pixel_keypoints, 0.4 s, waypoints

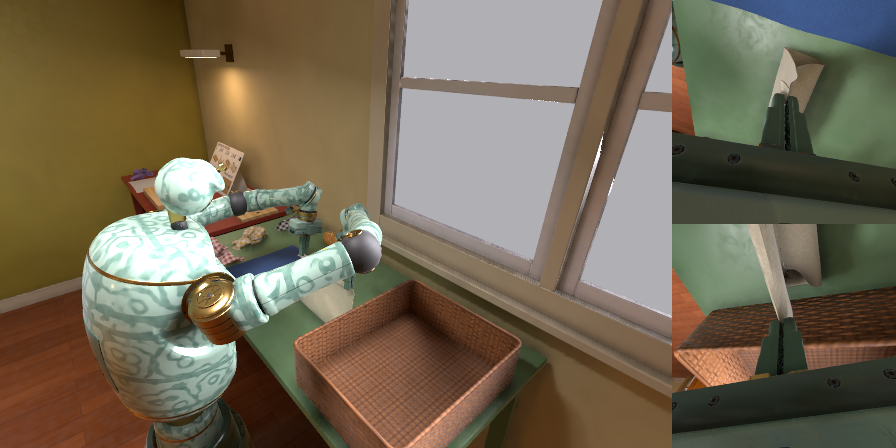R 40 187 1103, -8 98 20, 78 -6 63, 2. L -117 99 1286, -12 96 26, 77 -7 63, 2. Base. Camera 819, 0 -90 -43

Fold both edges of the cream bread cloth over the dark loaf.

R526537529522592535526591529 L481496529479541526476543532 B500500500
